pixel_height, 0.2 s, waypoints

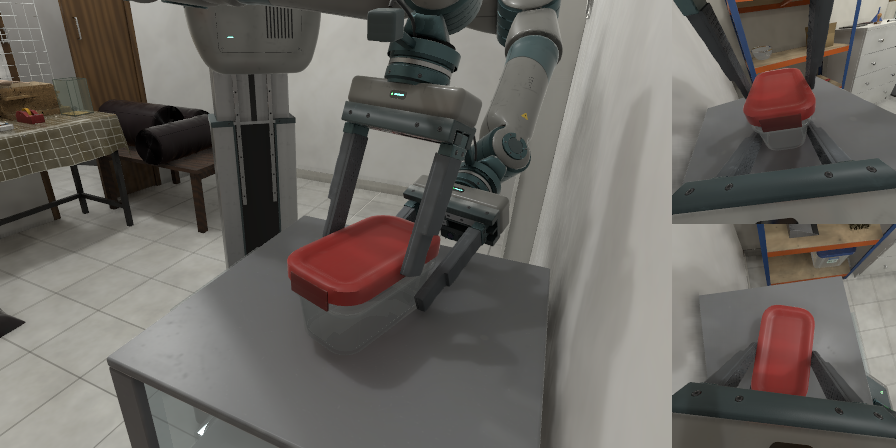R 39 210 395, -24 94 -24, -72 0 70, 97. L 71 276 426, -64 40 -66, -72 0 70, 77. Camera 298, 0 43 90, 100 -1 0

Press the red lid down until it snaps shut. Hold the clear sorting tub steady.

R370240093499499496494 L392281022500500500492
